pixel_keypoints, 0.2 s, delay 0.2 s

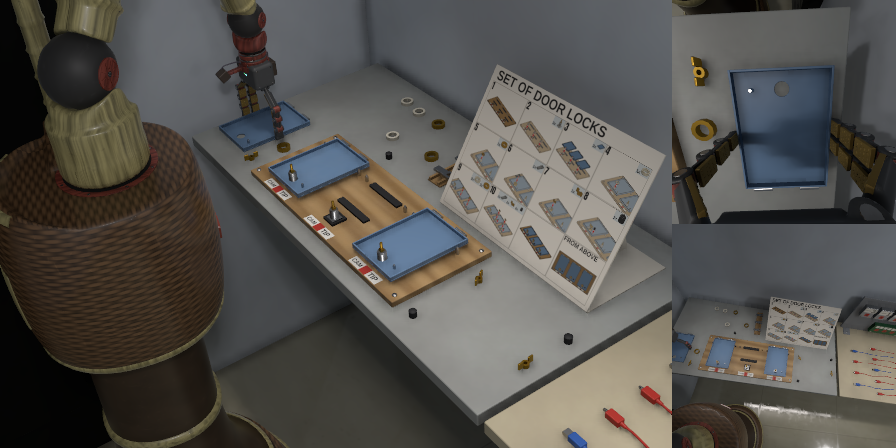R -169 -234 2211, 10 79 60, -53 -47 71, 129. Base. Camera 1959, -10 -79 -61

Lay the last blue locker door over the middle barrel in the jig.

R420274493441358496416325490
